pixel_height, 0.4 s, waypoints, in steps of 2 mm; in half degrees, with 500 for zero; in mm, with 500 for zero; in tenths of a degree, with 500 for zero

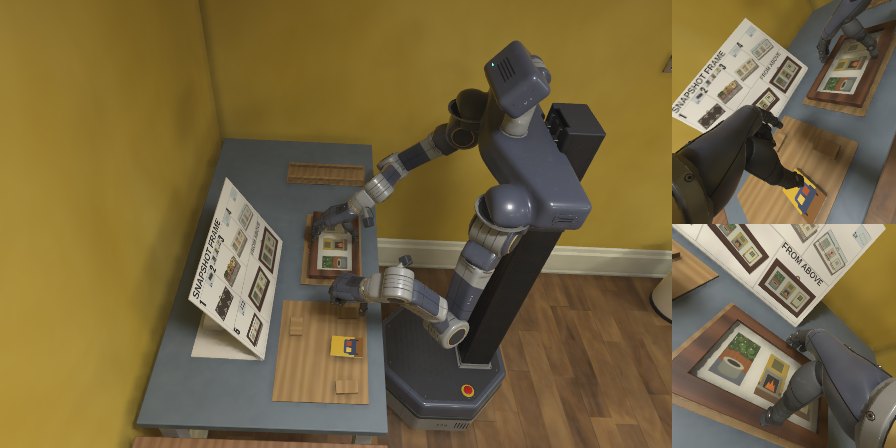R 43 1097 1007, -1 100 1, -100 -1 2, 96, tips 15 -18 120, 21 112 121, 4 112 122, -13 112 119, -29 110 98. L 71 1023 719, -8 99 6, 81 10 -58, 57, tips 15 3 125, 15 -96 126, 6 -44 74, -10 -40 66, -21 -39 59. Base. Camera 1951, 3 72 70, 100 -4 0

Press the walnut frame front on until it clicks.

R334237427500500500500t500500500i500500500m500500500l500500500 L346300464500500500499t500500500i500500500m499500500r500500500l500500500 B500500500
